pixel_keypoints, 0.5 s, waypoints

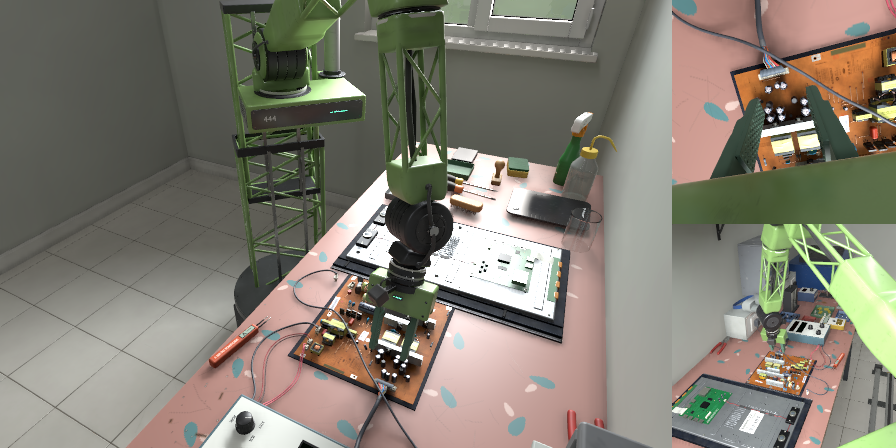R 93 227 767, -17 96 24, -89 -25 37, 47. Base. Camera 1468, 0 -84 -55

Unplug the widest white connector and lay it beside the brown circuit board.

R568610495571714491536693493 B500500500
